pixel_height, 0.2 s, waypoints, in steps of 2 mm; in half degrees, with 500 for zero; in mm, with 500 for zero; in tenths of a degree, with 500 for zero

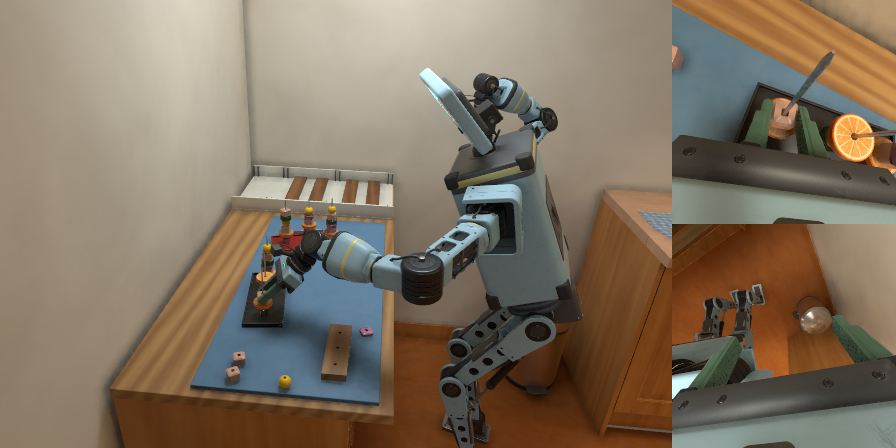R 555 565 1889, 0 100 0, 34 0 94, 110. L -179 796 1155, -71 70 -11, -17 -2 98, 28. Base. Camera 1761, 1 45 89, 100 -2 0

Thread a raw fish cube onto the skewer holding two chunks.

R476138598 L262294482500500500511 B500500500
